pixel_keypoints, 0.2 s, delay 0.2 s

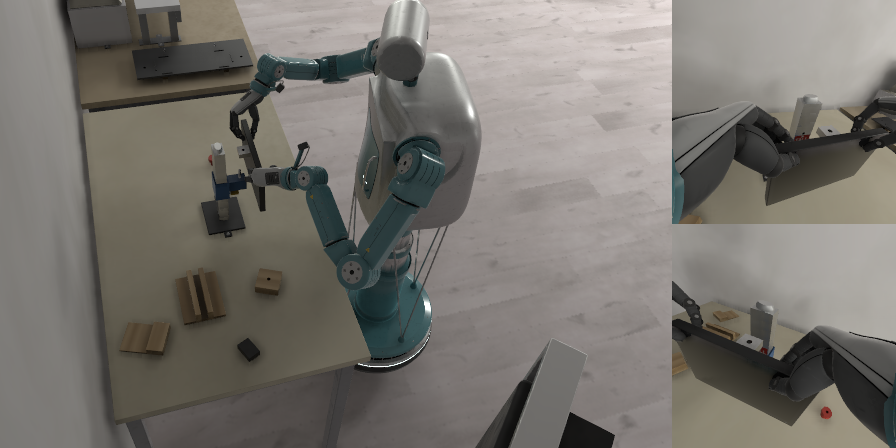R -275 -271 1951, 7 93 37, -95 18 -26, 12, tips 15 32 124, 18 59 125, 5 59 126. L -222 -150 1840, -29 -16 94, 95 -17 26, 12, tips 16 -32 124, 22 -59 125, 5 -59 125. Base. Camera 1596, 9 -64 -76

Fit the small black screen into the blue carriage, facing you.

R403331512411386511404389513t504533485i501481492m500486493 L427449514423442512417444514t504469486i498519492m500511495
